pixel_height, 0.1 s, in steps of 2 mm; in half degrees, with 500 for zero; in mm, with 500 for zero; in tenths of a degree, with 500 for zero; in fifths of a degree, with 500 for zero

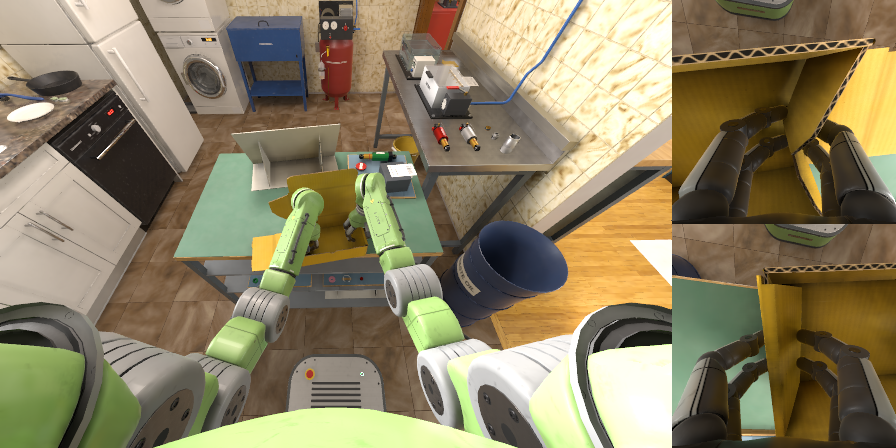R 85 716 464, -6 100 -1, -98 -6 -17, 27, tips 18 -22 145, 18 21 145, -18 22 145, -18 -21 145. L -114 735 424, -13 99 1, -99 -13 -7, 0, tips 18 11 148, 18 -3 144, -18 0 142, -18 16 148. Base. Head 0 54. Camera 1562, 0 81 58, 100 0 0

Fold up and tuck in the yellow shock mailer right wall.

R358234421501500496480t500508498i500491498m500491499r500510498 L306248406499500497501t500485494i500512494m500508496r500475490 B500500500
